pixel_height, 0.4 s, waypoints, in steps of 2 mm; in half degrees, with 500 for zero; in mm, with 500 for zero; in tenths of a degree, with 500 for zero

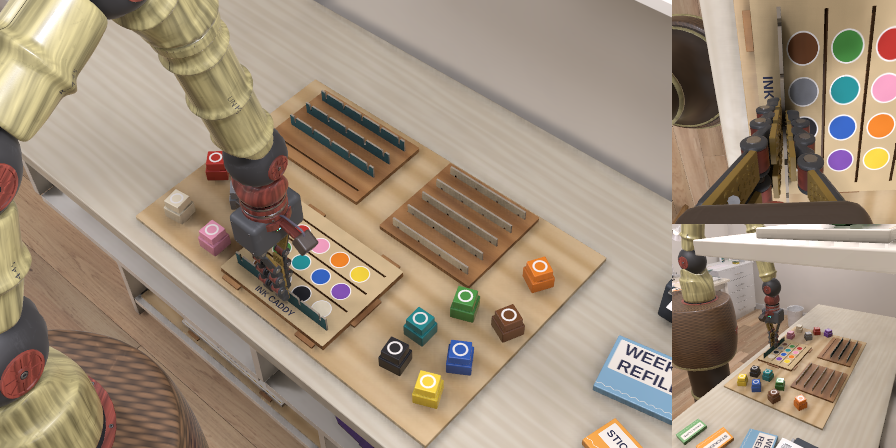R -171 1235 911, 0 100 1, 69 -1 72, 2. Base. Camera 2109, -5 77 63, 100 7 0

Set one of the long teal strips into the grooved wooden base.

R278282435499500499498 B500500500
